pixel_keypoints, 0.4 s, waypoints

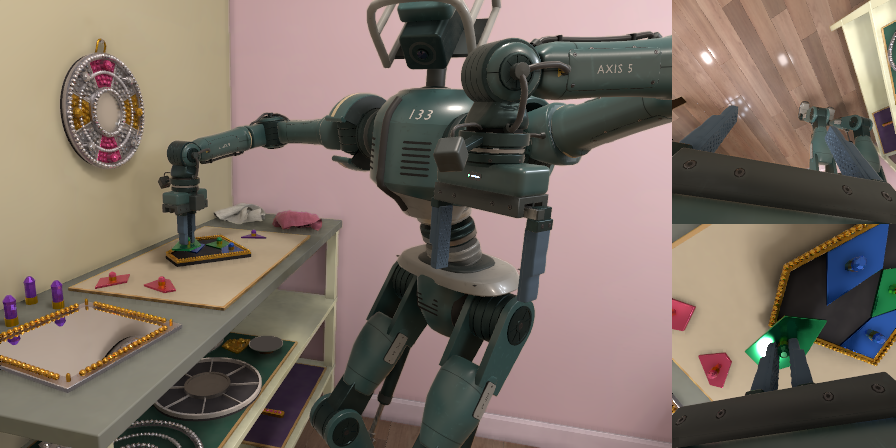R -369 36 1238, -3 97 22, 41 -19 89, 14. L 157 52 547, -3 97 23, -56 -20 80, 110. Base. Camera 407, 3 -97 -23

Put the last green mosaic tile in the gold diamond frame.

R347454536348525538350520534 B500500500
